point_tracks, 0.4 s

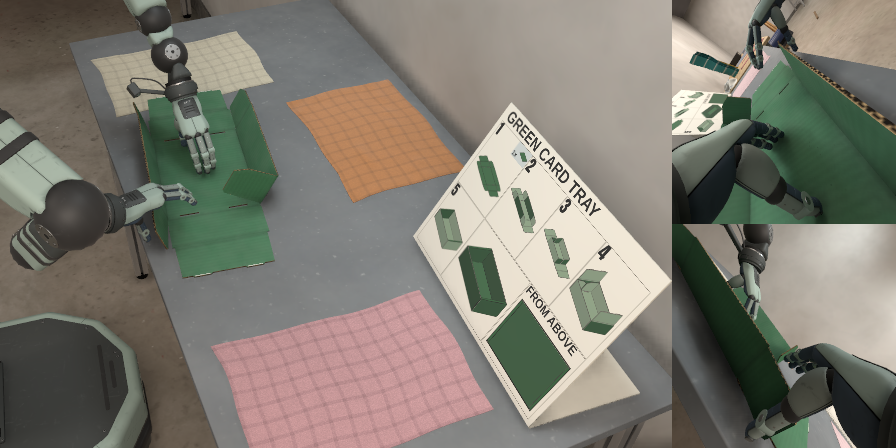R -301 -13 1378, 35 42 83, 67 -74 9, 81, tips 13 -10 103, 17 89 104, 3 89 105, -11 90 102. L -288 -138 1566, 0 74 67, -48 -59 65, 81, tips 13 10 102, 18 -89 104, 3 -94 104, -11 -90 102. Base. Camera 982, 2 -73 -68
0: (125.8, 183.9, 1.278)
1: (145.4, 236.5, 1.373)
2: (184.5, 194.6, 1.382)
3: (0.013, -0.010, 0.103)
4: (0.017, 0.089, 0.104)
5: (0.003, 0.089, 0.105)
6: (-0.011, 0.090, 0.102)
10: (183.6, 104.2, 1.485)
11: (183.0, 141.5, 1.599)
12: (200.8, 168.1, 1.533)
13: (0.013, 0.010, 0.102)
14: (0.018, -0.089, 0.104)
15: (0.003, -0.094, 0.104)
16: (-0.011, -0.090, 0.102)
base: (0.000, 0.000, 0.000)

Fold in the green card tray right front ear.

0: (127.6, 183.5, 1.278)
1: (147.1, 236.1, 1.373)
2: (186.0, 194.3, 1.383)
5: (0.004, 0.090, 0.105)
10: (182.8, 109.2, 1.496)
11: (182.4, 147.3, 1.607)
12: (198.8, 171.9, 1.545)
13: (0.015, 0.006, 0.103)
15: (0.003, -0.087, 0.106)
